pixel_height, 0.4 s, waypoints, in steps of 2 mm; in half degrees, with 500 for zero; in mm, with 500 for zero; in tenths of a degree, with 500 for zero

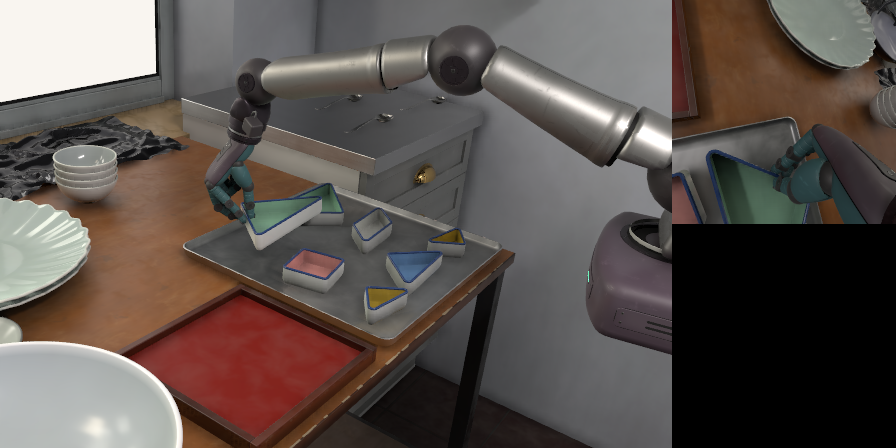R -119 535 1153, 41 91 5, -90 42 -11, 0, tips 13 37 125, 23 51 126, 6 54 125, -9 41 57, -21 40 52. Base. Camera 1435, 4 42 90, 100 -8 0

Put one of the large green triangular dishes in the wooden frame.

R236223458500539499499t504520493i498494498m500494498r499501499l500501499 B500500500
